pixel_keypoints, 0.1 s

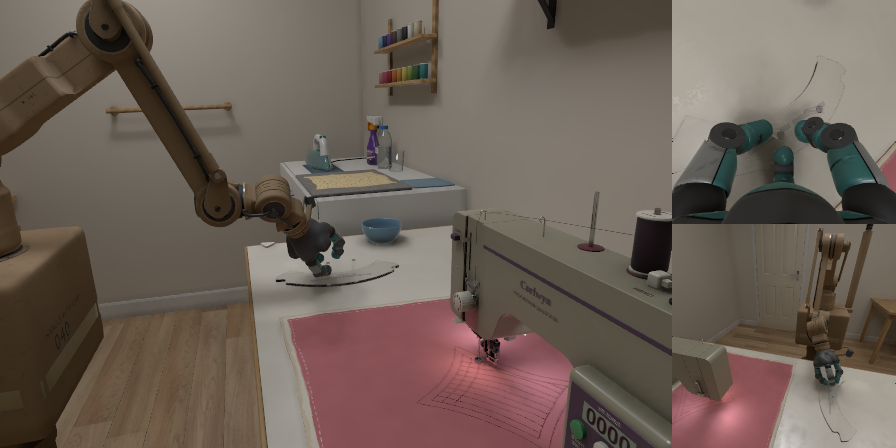R -23 80 1020, 46 60 66, 74 16 -66, 27, tips 0 -25 119, 21 12 118, -21 12 118. Camera 402, -4 -96 -27

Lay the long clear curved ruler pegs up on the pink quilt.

R463511505484553502497560507t500502499i499499499m501499499
